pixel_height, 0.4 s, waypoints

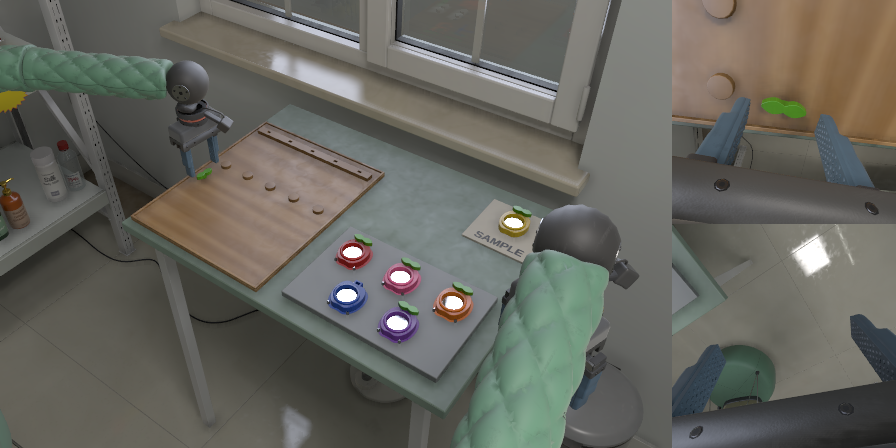R 241 726 529, 0 100 0, 57 0 -82, 110. L -323 946 1251, 0 100 0, -67 0 -74, 58. Camera 995, -2 67 74, 100 2 0

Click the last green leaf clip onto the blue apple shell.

R541364269500502500500 L203169029
